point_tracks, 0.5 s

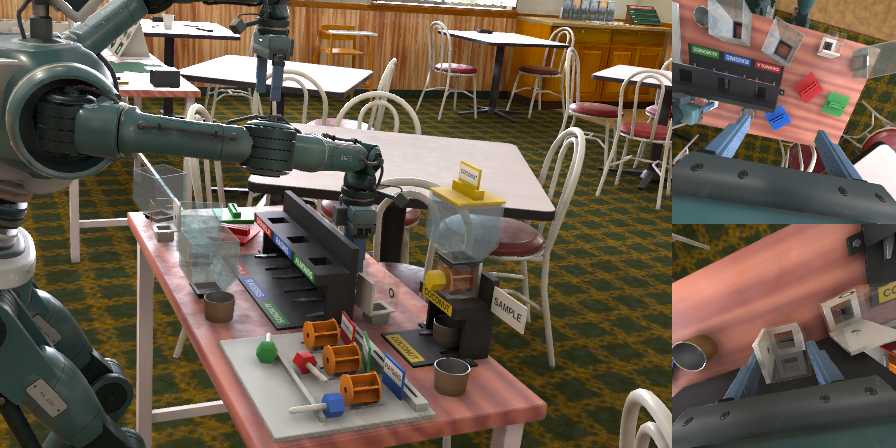R 33 72 1642, -8 95 31, 25 32 -91, 61. L -145 -284 1765, -10 95 30, -38 -32 87, 90. Base. Camera 667, 8 -95 -31
0: (357.0, 201.5, 1.605)
1: (346.2, 252.1, 1.679)
2: (357.3, 266.8, 1.605)
10: (271.3, 32.9, 1.729)
11: (259.1, 85.6, 1.813)
12: (275.2, 94.9, 1.718)
base: (0.000, 0.000, 0.000)

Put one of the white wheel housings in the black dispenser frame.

0: (359.2, 189.6, 1.597)
1: (349.0, 241.7, 1.667)
2: (358.6, 254.2, 1.602)
10: (237.5, 70.7, 1.772)
11: (222.9, 120.7, 1.847)
12: (235.5, 130.5, 1.760)
